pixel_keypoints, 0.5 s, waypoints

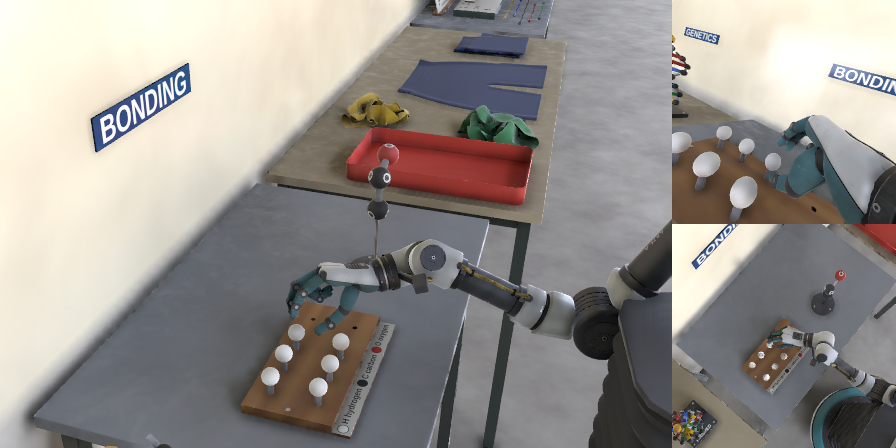R -48 162 1263, -62 78 4, -76 -59 -27, 40, tips 15 19 124, 24 74 126, 6 75 126, -10 40 66, -22 39 60. Base. Camera 823, 2 -88 -48

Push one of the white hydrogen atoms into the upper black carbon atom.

R505574501474667500452643502t500506500i500493500m500493500r500500500l500500500 B500500500
